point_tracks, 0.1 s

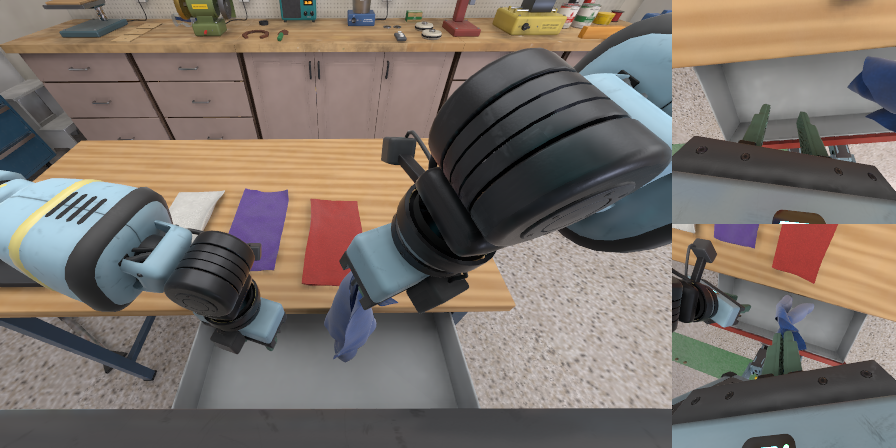R 43 74 299, -24 52 82, 87 -27 42, 3. L -131 192 436, 1 66 75, 95 22 -20, 39. Base. Head 0 49. Camera 1355, 0 -66 -75
0: (427.1, 238.1, 0.201)
1: (364.0, 290.9, 0.294)
2: (379.7, 283.6, 0.304)
10: (236.1, 306.7, 0.346)
11: (272.7, 342.3, 0.430)
12: (241.6, 331.6, 0.442)
base: (0.000, 0.000, 0.000)
head: (-0.001, 0.849)

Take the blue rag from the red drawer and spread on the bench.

0: (427.2, 238.1, 0.201)
1: (362.9, 291.4, 0.294)
2: (380.8, 283.1, 0.305)
10: (235.9, 306.7, 0.346)
11: (272.6, 342.3, 0.430)
12: (241.5, 331.5, 0.442)
